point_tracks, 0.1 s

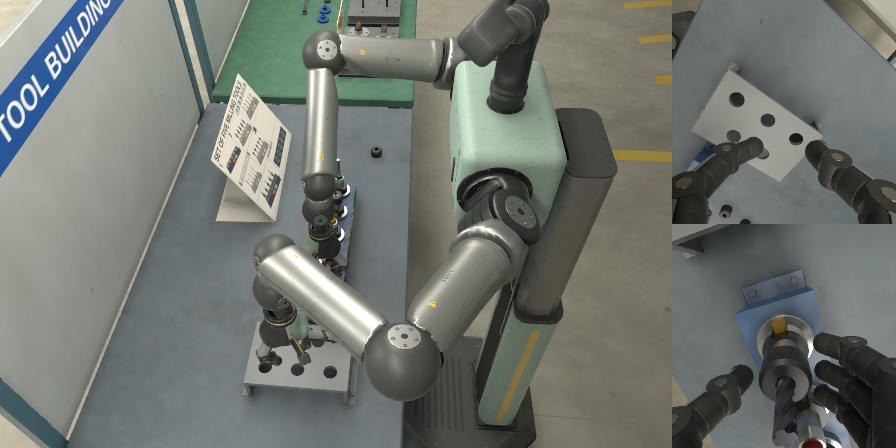R -28 122 1489, 5 67 74, -95 -21 25, 47, tips 0 -33 145, 23 31 147, 0 32 147, -23 30 147. L -94 261 1147, 4 65 76, -90 36 -26, 32, tips 0 26 145, 23 -103 129, 0 -24 146, -23 -102 129. Base. Camera 1346, -5 -66 -75
0: (321.0, 240.1, 1.400)
1: (336.4, 272.6, 1.481)
2: (312.2, 266.7, 1.498)
3: (0.000, -0.033, 0.145)
4: (0.023, 0.031, 0.147)
5: (0.000, 0.032, 0.147)
6: (-0.023, 0.030, 0.147)
10: (281.5, 321.7, 1.056)
11: (276.2, 358.2, 1.140)
12: (299.8, 347.4, 1.154)
13: (0.000, 0.026, 0.145)
14: (0.023, -0.103, 0.129)
15: (0.000, -0.024, 0.146)
16: (-0.023, -0.102, 0.129)
base: (0.000, 0.000, 0.000)

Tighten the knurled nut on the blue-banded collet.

0: (321.0, 240.0, 1.400)
1: (336.3, 272.5, 1.481)
2: (312.3, 266.6, 1.498)
6: (-0.023, 0.031, 0.147)
10: (281.4, 321.4, 1.056)
11: (276.0, 358.0, 1.140)
12: (299.8, 347.2, 1.154)
14: (0.023, -0.103, 0.128)
